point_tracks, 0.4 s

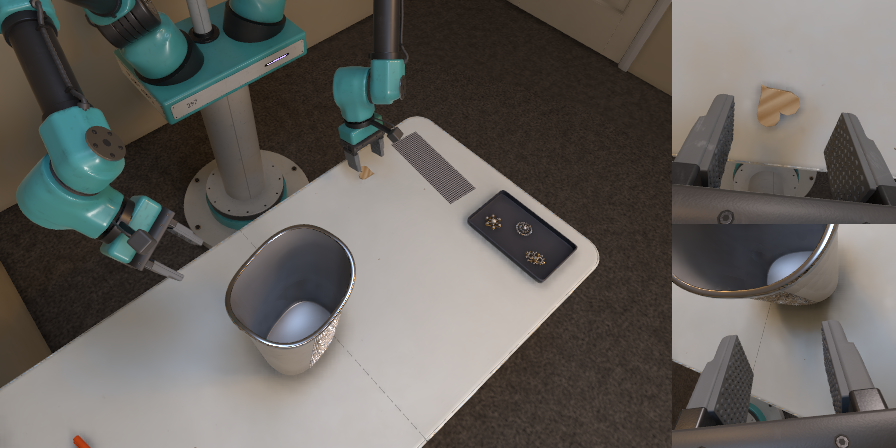R -237 49 738, 66 49 57, -40 87 -29, 50. L 73 -163 1171, 18 71 68, -77 54 -35, 64. Camera 963, 1 -54 -84
0: (108.4, 215.8, 0.670)
1: (192.0, 235.1, 0.749)
2: (169.4, 275.6, 0.728)
10: (357.6, 113.4, 1.089)
11: (351.9, 164.5, 1.156)
12: (377.7, 147.7, 1.186)

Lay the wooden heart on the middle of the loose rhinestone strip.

10: (359.8, 124.4, 1.112)
11: (356.2, 172.9, 1.180)
12: (377.5, 158.8, 1.205)
